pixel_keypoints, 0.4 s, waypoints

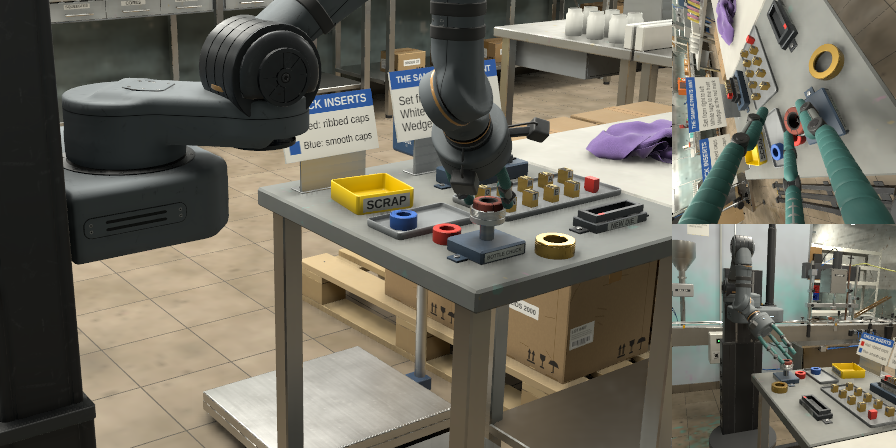R 227 -52 1525, 27 36 89, 70 56 -44, 50. Base. Camera 537, 0 -95 -32

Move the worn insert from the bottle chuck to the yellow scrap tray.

R633365503630402501662435504
